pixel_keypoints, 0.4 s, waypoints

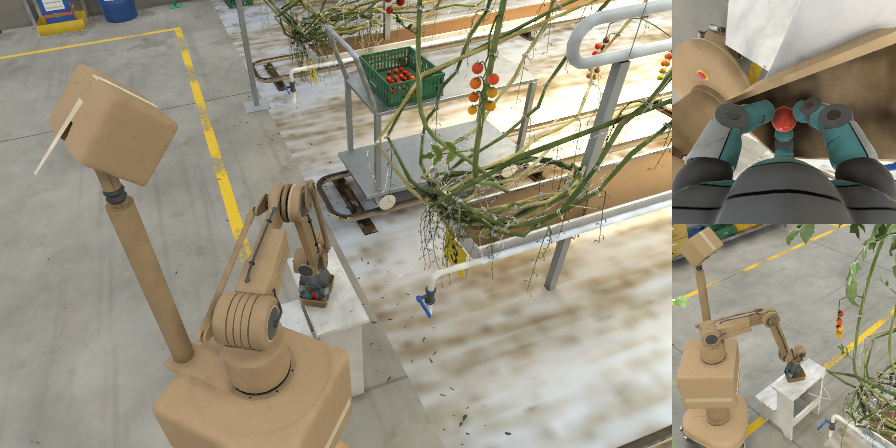R -75 252 1785, -3 90 43, 95 -10 28, 24, tips 0 -22 119, 19 11 118, -19 11 118. Camera 1874, -6 -76 -65

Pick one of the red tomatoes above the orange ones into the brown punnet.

R479560498470604498485602499t500498500i501500500m498501500
